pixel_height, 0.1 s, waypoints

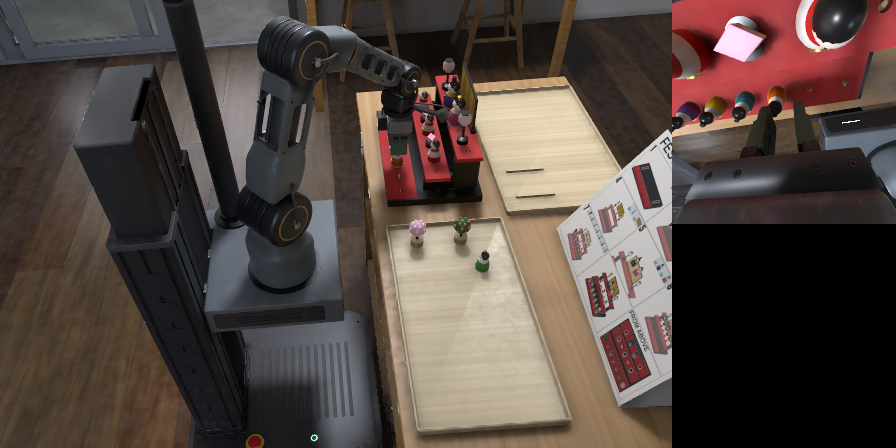R 97 874 1104, 1 100 1, 1 1 -100, 25. Base. Camera 962, -4 72 70, 100 6 0

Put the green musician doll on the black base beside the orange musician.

R400152097499499501500 B500500500
